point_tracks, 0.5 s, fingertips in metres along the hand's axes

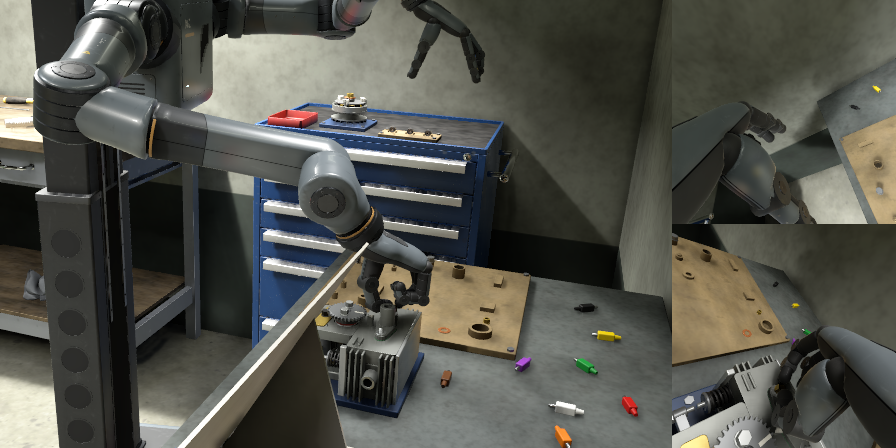R 83 122 1026, -1 94 34, 95 -10 28, 0, tips 17 35 108, 25 57 109, 6 44 74, -13 40 67. L 204 -283 1373, -4 95 32, -99 -7 7, 96, tips 17 13 122, 29 -106 123, 6 -107 125, -18 -107 121. Base. Camera 522, 4 -95 -32
0: (397.4, 229.8, 0.984)
1: (387.7, 310.7, 1.023)
2: (400.9, 308.8, 1.028)
3 thumb: (0.017, 0.035, 0.108)
4 index: (0.025, 0.057, 0.109)
5 middle: (0.006, 0.044, 0.074)
6 ring: (-0.013, 0.040, 0.067)
10: (449.5, 6.1, 1.335)
11: (412.6, 70.9, 1.378)
12: (474.6, 74.3, 1.369)
13 thumb: (0.017, 0.013, 0.122)
14 index: (0.029, -0.106, 0.123)
15 middle: (0.006, -0.107, 0.125)
16 ring: (-0.018, -0.107, 0.121)
base: (0.000, 0.000, 0.000)

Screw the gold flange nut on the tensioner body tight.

0: (397.4, 230.3, 0.985)
1: (388.2, 311.2, 1.023)
2: (400.8, 308.6, 1.031)
3 thumb: (0.018, 0.038, 0.106)
4 index: (0.025, 0.053, 0.107)
5 middle: (0.006, 0.044, 0.071)
6 ring: (-0.013, 0.041, 0.063)
10: (449.6, 6.2, 1.335)
11: (412.7, 70.9, 1.377)
12: (474.7, 74.4, 1.369)
base: (0.000, 0.000, -0.001)
